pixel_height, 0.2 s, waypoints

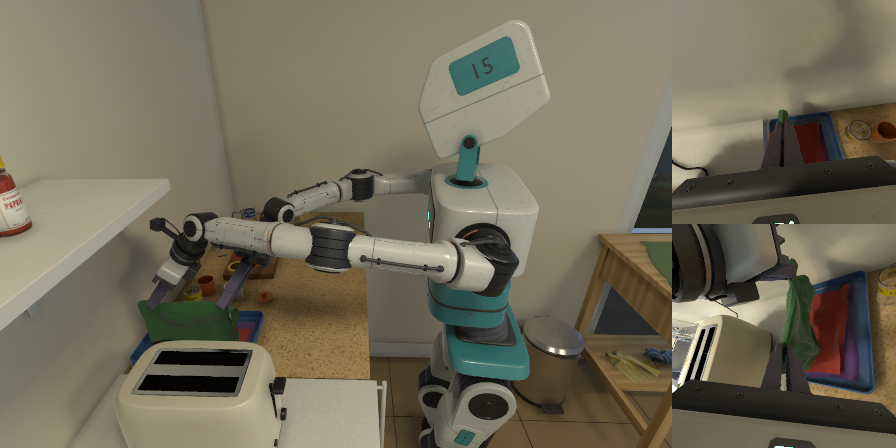R -285 568 715, -51 69 -51, 4 62 79, 8. L -454 561 714, -62 79 3, 5 0 100, 2. Base. Camera 729, -1 45 89, 100 3 0

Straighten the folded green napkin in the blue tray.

R222305160500500500498 L151304168500500500503 B500500500
